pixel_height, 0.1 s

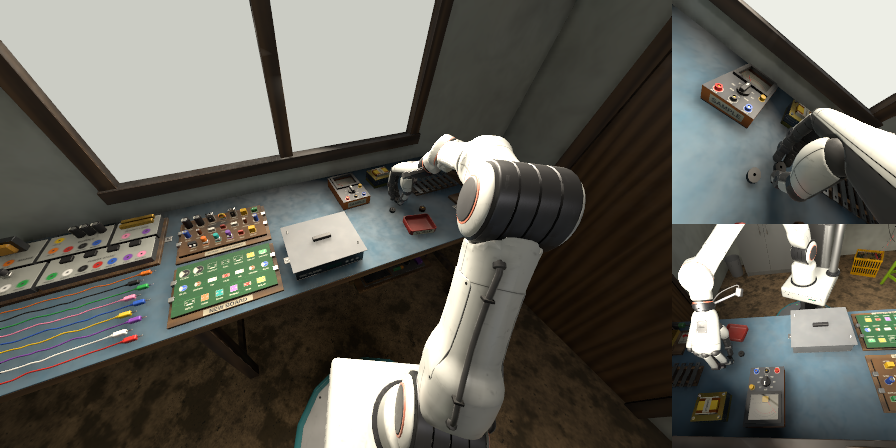R 247 568 704, 0 100 1, -36 -1 93, 15, tips 22 46 176, 33 80 178, 9 83 178, -14 58 83, -30 58 74. Base. Head 4 45. Camera 606, 0 71 70, 100 0 0

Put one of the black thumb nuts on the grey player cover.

R396191070500500500486t501510497i499495498m500496498r500501498l500501498 B500500500 E500500
